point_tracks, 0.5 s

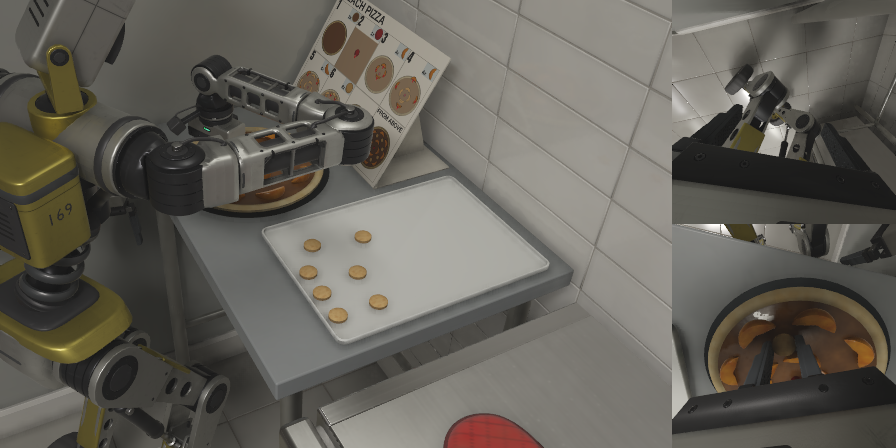R -232 -106 1447, -4 79 61, -79 -39 46, 31. L -496 41 1602, 13 87 47, 99 -14 0, 110. Base. Camera 1722, 4 -79 -62
0: (214.7, 117.2, 1.374)
1: (227.9, 174.7, 1.435)
2: (209.6, 165.6, 1.459)
10: (95.6, 192.9, 1.545)
11: (139.9, 237.2, 1.601)
12: (81.8, 245.5, 1.602)
base: (0.000, 0.000, 0.000)

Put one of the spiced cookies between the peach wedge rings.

0: (214.4, 124.5, 1.386)
1: (225.9, 180.8, 1.449)
2: (209.8, 171.9, 1.471)
10: (95.6, 192.9, 1.545)
11: (140.0, 237.3, 1.601)
12: (81.8, 245.6, 1.602)
